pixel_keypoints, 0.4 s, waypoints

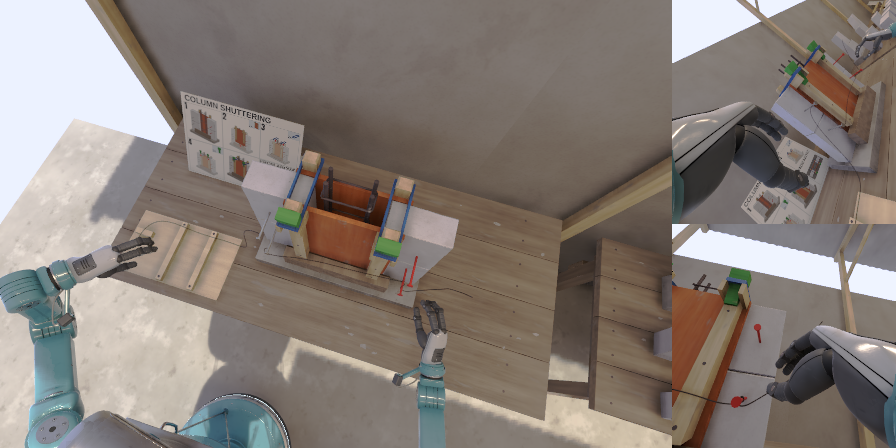R 228 224 957, -21 -79 57, 39 -61 -69, 24, tips 16 26 125, 21 66 125, 4 65 125. L -466 77 859, 40 -7 92, -76 54 37, 66, tips 15 -6 125, 21 -87 126, 4 -87 126. Base. Camera 1203, 2 -36 -93

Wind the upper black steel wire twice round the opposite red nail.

R597695503576630489586622499t500502500i500500501m500500500 L254560500295561502317531498t500501500i500500500m500500500 B500500500
